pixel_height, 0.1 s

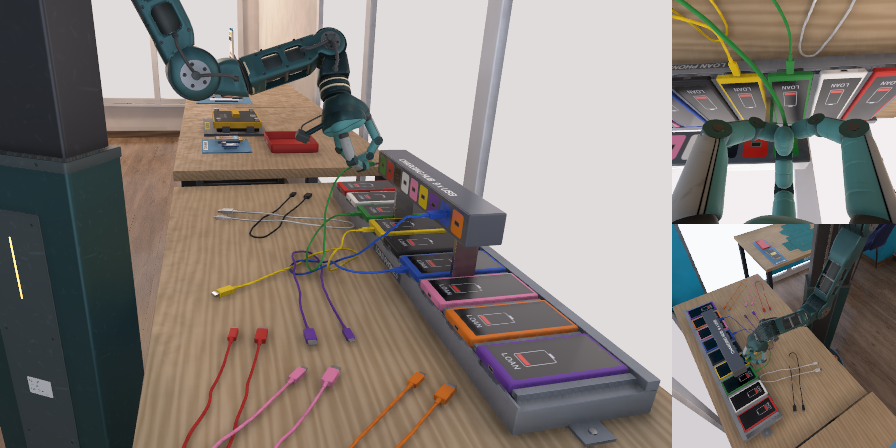R 77 263 1016, 47 88 11, 26 -26 93, 11, tips 0 -12 137, 15 9 138, 10 -6 126. Base. Camera 412, 2 36 93, 100 -4 0

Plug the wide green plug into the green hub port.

R369166147502500501489t500514489i479488483m501499499 B500500500
